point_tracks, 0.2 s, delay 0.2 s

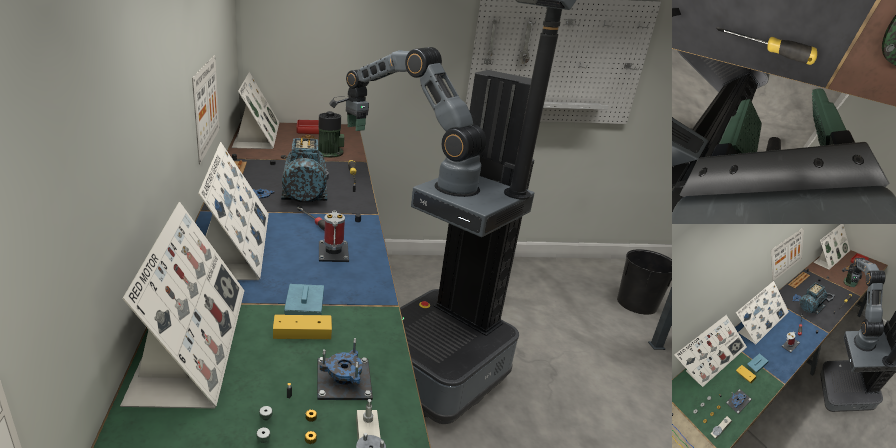R 82 -401 2230, -2 91 41, -45 -38 81, 59. Base. Camera 840, 4 -89 -45
0: (356.3, 95.1, 2.180)
1: (359.9, 126.9, 2.198)
2: (350.6, 122.5, 2.261)
base: (0.000, 0.000, 0.000)

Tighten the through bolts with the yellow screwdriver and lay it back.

0: (355.8, 96.9, 2.189)
1: (361.9, 128.2, 2.210)
2: (348.1, 124.9, 2.262)
